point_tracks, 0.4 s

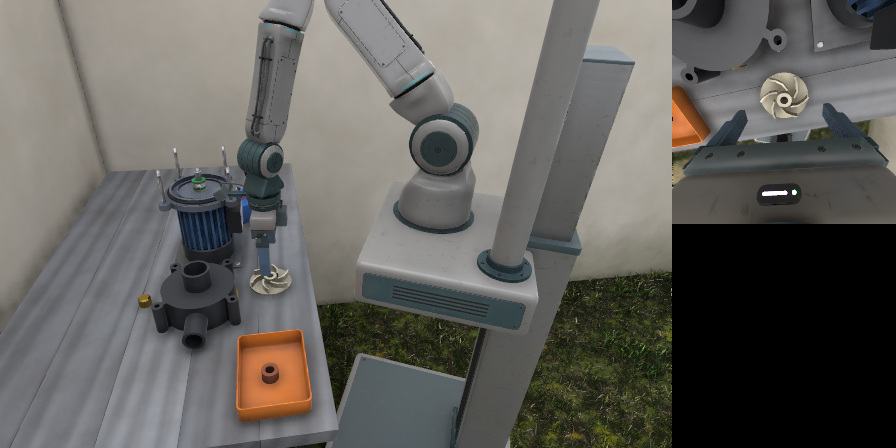R -148 64 956, -2 86 52, -4 -52 85, 110. Base. Camera 1401, 2 -85 -52
0: (263.5, 204.1, 0.894)
1: (264.2, 270.5, 0.901)
2: (269.8, 236.1, 1.012)
base: (0.000, 0.000, 0.000)

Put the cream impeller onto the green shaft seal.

0: (264.4, 213.8, 0.905)
1: (265.2, 279.2, 0.912)
2: (270.6, 244.3, 1.023)
